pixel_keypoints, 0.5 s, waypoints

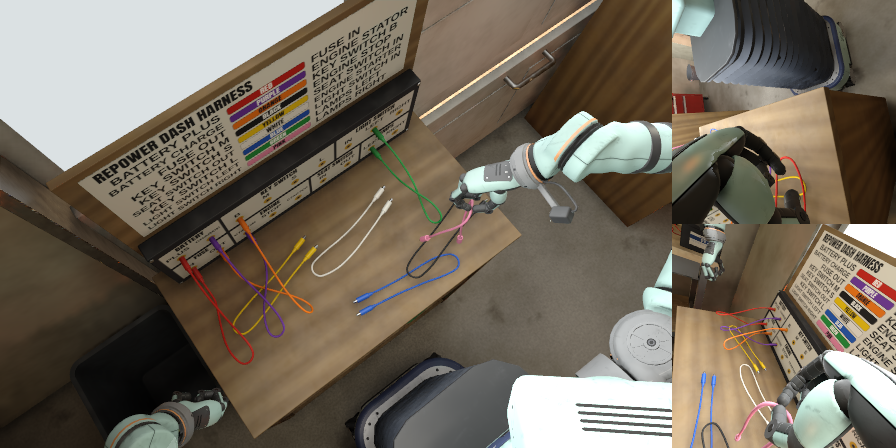R 215 -23 848, -5 51 86, -97 -23 8, 0, tips 15 32 91, 16 45 92, 5 37 55. L -233 283 887, -38 -20 90, -91 -11 -40, 10, tips 14 -23 90, 14 -56 91, 5 -36 63. Base. Camera 1075, 0 -31 -95

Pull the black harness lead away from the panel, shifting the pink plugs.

R655410500639480500625475500t500504498i500496498m500500500 L372809500352750500370749500t500500500i499500500m500500500 B500500500
